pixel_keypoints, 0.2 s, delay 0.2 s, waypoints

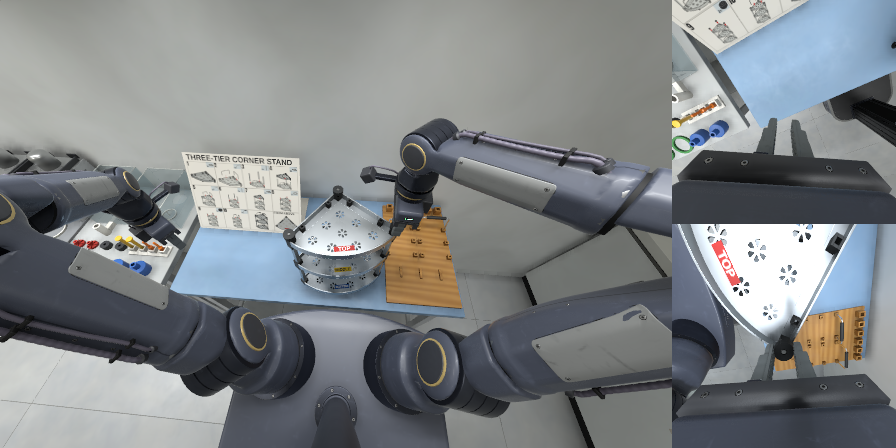R 145 3 535, 0 55 84, 17 -82 54, 26. L -447 51 630, 0 55 84, 82 48 -31, 20. Base. Camera 785, 0 -55 -83

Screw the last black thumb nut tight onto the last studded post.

R572452506555510512563494497 L312488501346531499337520500 B500501500
